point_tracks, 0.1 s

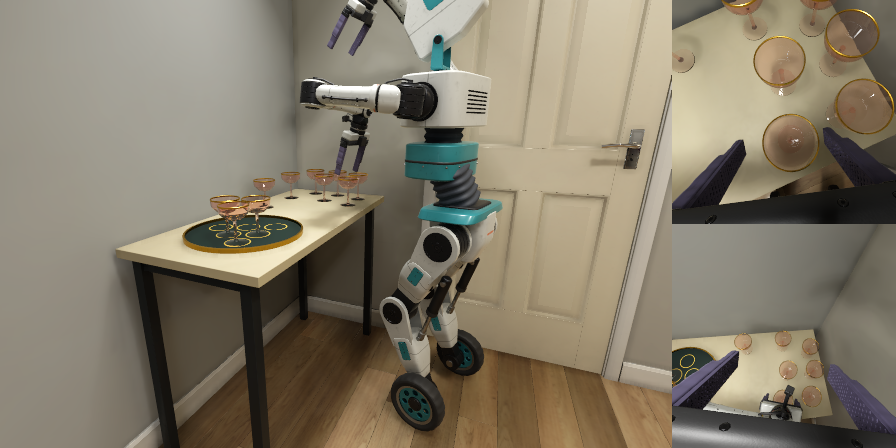R 23 -681 1394, -49 68 54, 60 -19 78, 128. L 47 -229 1526, -24 86 45, 64 -21 74, 112. Base. Camera 1114, 0 -96 -28
0: (357.2, 16.7, 1.329)
1: (329.3, 43.5, 1.337)
2: (351.8, 50.9, 1.452)
10: (353.3, 141.9, 1.472)
11: (355.3, 167.6, 1.575)
12: (336.0, 170.6, 1.478)
base: (0.000, 0.000, 0.000)

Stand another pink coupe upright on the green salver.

0: (357.2, 16.6, 1.329)
1: (329.3, 43.5, 1.336)
2: (351.7, 50.9, 1.451)
10: (354.4, 144.0, 1.480)
11: (356.3, 169.3, 1.583)
12: (336.9, 172.4, 1.487)
